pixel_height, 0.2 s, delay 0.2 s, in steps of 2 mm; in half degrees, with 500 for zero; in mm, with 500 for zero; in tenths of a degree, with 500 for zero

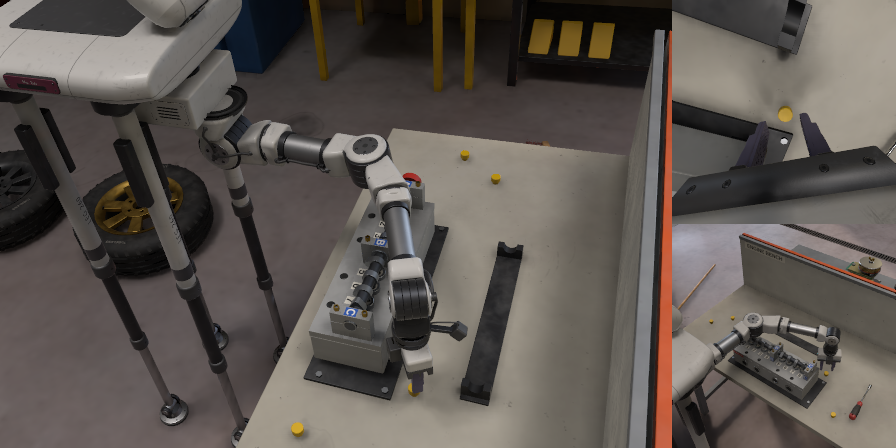R 27 1117 766, 0 100 1, 19 1 -98, 44. Base. Camera 1997, -7 68 73, 99 11 0

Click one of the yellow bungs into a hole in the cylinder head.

R413377436500500500500 B500500500
